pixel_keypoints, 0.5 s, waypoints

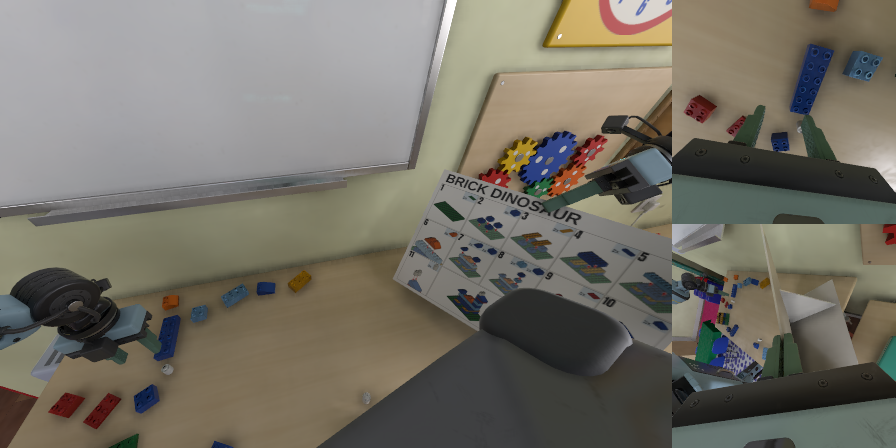R 400 -35 416, -72 46 52, 56 -6 83, 3. L -413 267 468, 1 77 64, 94 -22 25, 52. Base. Camera 563, 0 -76 -65

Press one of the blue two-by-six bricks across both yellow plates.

R805414500714470505712470494 L290611592339647576304662582 B500500500
